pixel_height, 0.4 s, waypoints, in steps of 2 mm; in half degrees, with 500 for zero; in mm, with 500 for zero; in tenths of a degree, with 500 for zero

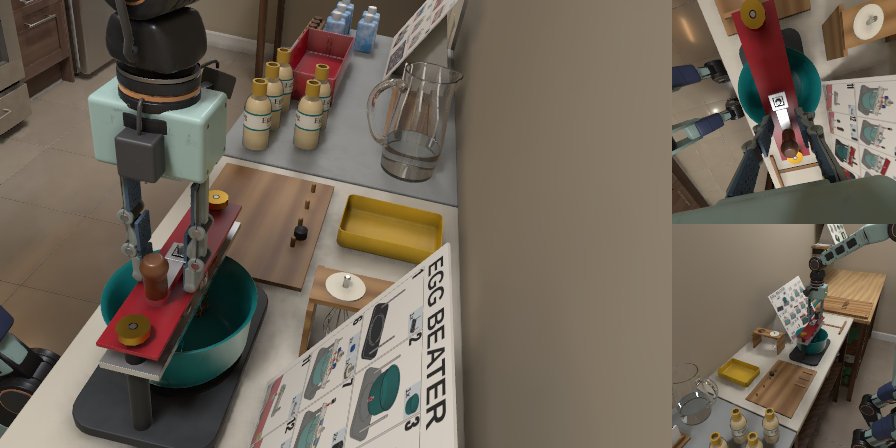R -112 381 416, 0 100 0, 99 -1 -16, 39. Base. Camera 1380, 9 59 80, 99 -15 0

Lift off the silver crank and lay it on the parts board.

R167262500500500500461 B500500500
